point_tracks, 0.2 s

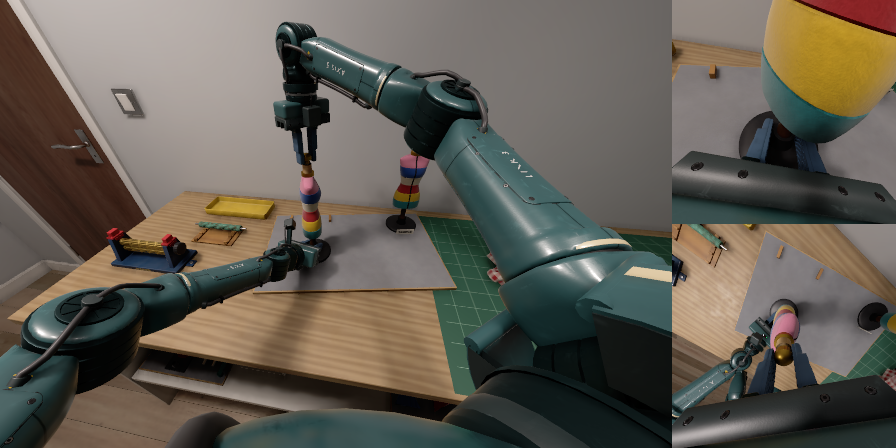R -71 -160 535, 0 79 61, 77 -39 50, 23. L -71 66 709, 33 -13 93, 93 23 -29, 31. Base. Head -28 38. Camera 525, 0 -79 -61
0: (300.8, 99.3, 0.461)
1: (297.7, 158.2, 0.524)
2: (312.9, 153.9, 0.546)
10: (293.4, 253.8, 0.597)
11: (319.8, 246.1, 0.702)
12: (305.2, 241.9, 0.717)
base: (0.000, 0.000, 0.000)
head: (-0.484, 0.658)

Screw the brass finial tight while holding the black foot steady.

0: (301.3, 99.2, 0.462)
1: (298.4, 157.5, 0.527)
2: (313.0, 154.3, 0.543)
10: (293.4, 253.8, 0.597)
11: (318.2, 245.6, 0.703)
12: (306.7, 242.3, 0.715)
